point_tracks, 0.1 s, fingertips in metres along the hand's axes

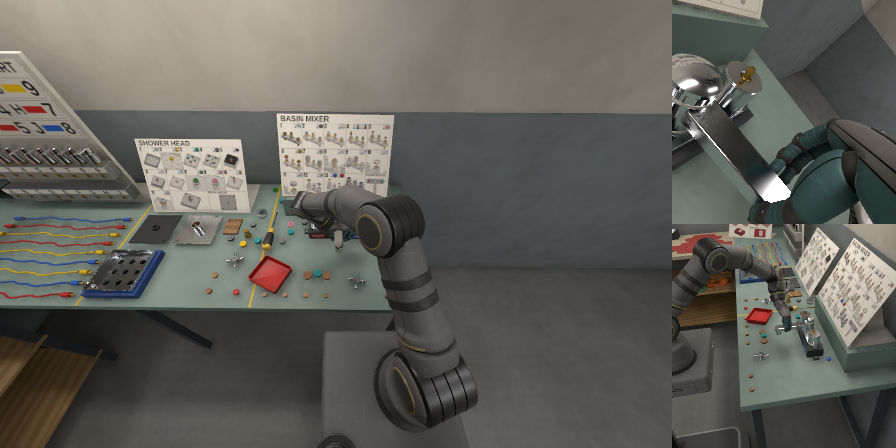R 16 49 778, 0 64 77, 99 -9 8, 28, tips 14 14 105, 20 55 104, 6 54 104. Base. Head 0 50. Camera 1526, 0 -64 -77
0: (340.4, 213.9, 0.686)
1: (332.8, 237.9, 0.776)
2: (346.5, 236.5, 0.780)
3 thumb: (0.014, 0.014, 0.105)
4 index: (0.020, 0.055, 0.104)
5 middle: (0.006, 0.054, 0.104)
base: (0.000, 0.000, 0.000)
head: (-0.001, 0.873)

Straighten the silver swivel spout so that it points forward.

0: (341.0, 214.0, 0.686)
1: (333.4, 238.0, 0.776)
2: (347.3, 236.6, 0.780)
3 thumb: (0.014, 0.015, 0.104)
4 index: (0.020, 0.057, 0.104)
5 middle: (0.006, 0.057, 0.104)
